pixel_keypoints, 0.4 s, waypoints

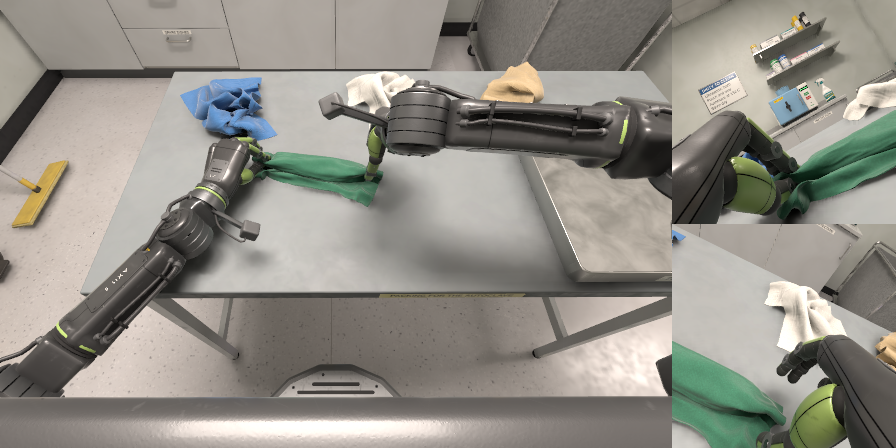R 66 -120 590, -16 45 88, 19 -86 48, 60, tips 15 9 125, 24 84 125, 6 84 126, -10 40 66, -22 39 59. L -150 -133 654, 32 -27 91, -11 94 32, 0, tips 15 -38 125, 26 -48 125, 7 -49 125, -10 -43 56, -22 -42 51. Base. Head 0 58. Camera 1327, 0 -53 -85

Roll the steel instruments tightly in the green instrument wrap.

R558302554533415494538377529t500500500i500499500m500499500r500500500l500500500 L388409499t505463481i492516492m498516489r500500500l501501501 B500500500
